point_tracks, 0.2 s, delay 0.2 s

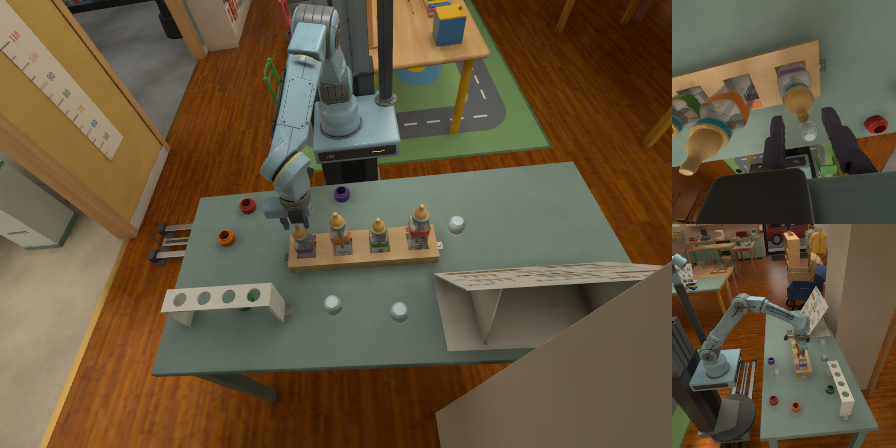R -79 -1 797, 11 57 81, -99 7 8, 38. Base. Camera 806, -13 -55 -82
0: (292.5, 190.3, 0.699)
1: (314.6, 221.6, 0.794)
2: (291.2, 223.3, 0.799)
base: (0.000, 0.000, 0.000)

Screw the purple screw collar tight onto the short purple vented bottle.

0: (296.3, 185.2, 0.705)
1: (322.2, 216.1, 0.800)
2: (290.5, 218.4, 0.806)
